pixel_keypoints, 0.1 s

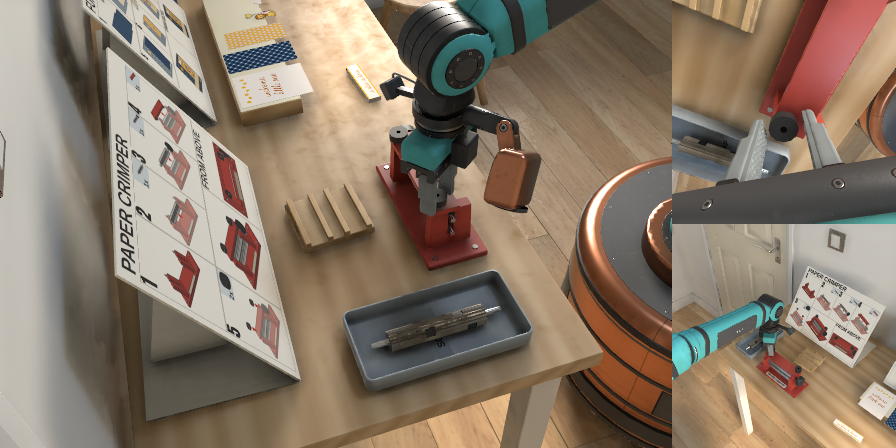R 135 -38 941, 7 69 72, 59 -61 53, 37. Camera 765, -7 -69 -72

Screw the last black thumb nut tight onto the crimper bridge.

R602350500600479495599434505
